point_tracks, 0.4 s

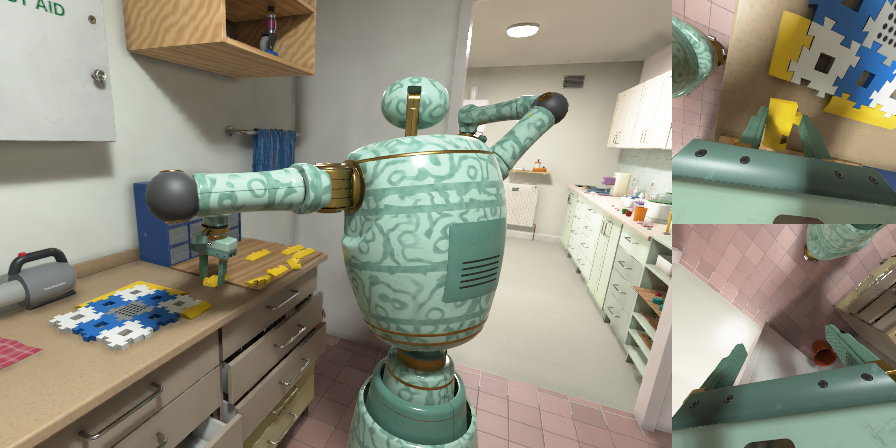R 476 -184 1331, -4 97 24, -86 9 -50, 110. L -338 147 964, -15 95 27, -95 -21 23, 44. Base. Camera 445, 4 -97 -24
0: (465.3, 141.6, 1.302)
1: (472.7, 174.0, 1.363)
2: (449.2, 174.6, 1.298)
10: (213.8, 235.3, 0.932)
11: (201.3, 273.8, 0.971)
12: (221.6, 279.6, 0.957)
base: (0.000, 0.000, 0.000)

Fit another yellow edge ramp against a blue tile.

0: (465.2, 141.7, 1.302)
1: (472.6, 174.0, 1.363)
2: (449.1, 174.6, 1.298)
10: (189.8, 245.1, 0.845)
11: (178.5, 287.0, 0.885)
12: (197.3, 293.5, 0.869)
